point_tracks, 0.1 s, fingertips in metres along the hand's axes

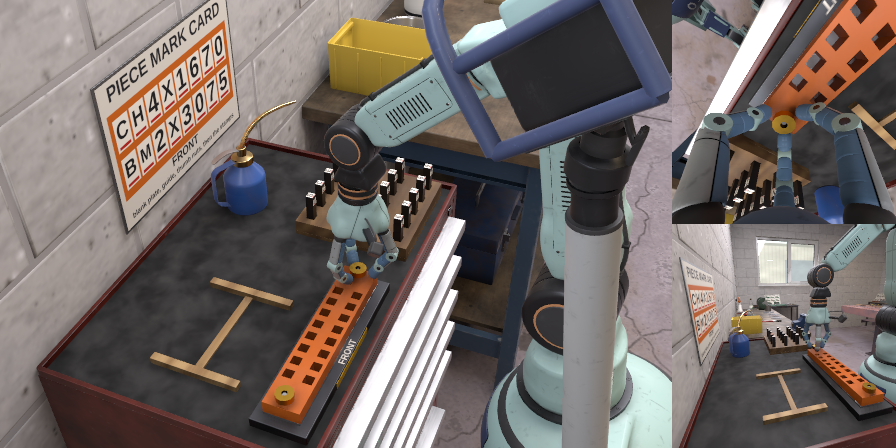R 36 71 1279, 2 77 64, -97 -15 21, 33, tips 0 -25 146, 21 12 147, -21 13 147. Base. Camera 933, -2 -77 -64
0: (356.9, 208.7, 1.202)
1: (373.2, 269.6, 1.273)
2: (341.3, 264.5, 1.284)
3 thumb: (0.000, -0.025, 0.146)
4 index: (0.021, 0.012, 0.147)
5 middle: (-0.021, 0.013, 0.147)
base: (0.000, 0.000, 0.000)

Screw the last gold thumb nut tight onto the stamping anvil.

0: (357.0, 208.8, 1.202)
1: (372.8, 263.9, 1.284)
2: (341.3, 270.3, 1.274)
3 thumb: (0.000, -0.024, 0.147)
5 middle: (-0.020, 0.014, 0.147)
